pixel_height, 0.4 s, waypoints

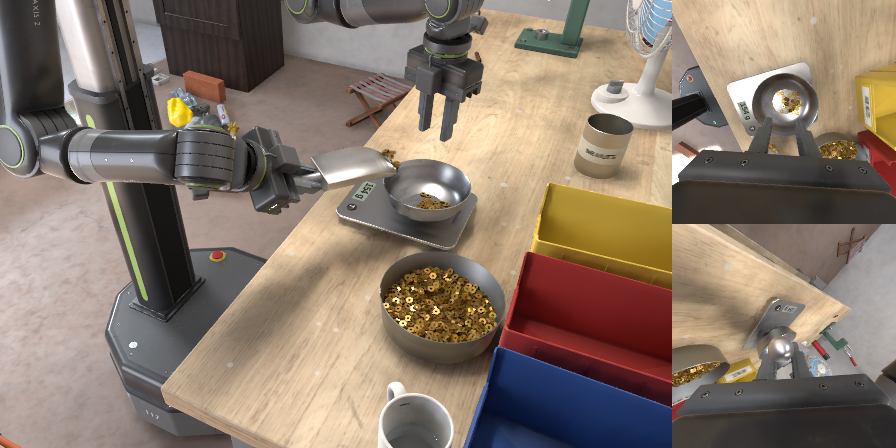R -39 500 702, 57 57 59, -32 -51 80, 18. L 162 466 800, 0 100 1, 69 1 -72, 33. Camera 644, 0 64 77, 100 0 0

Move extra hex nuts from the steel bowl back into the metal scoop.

R303180144498499496483 L432129176500509500500
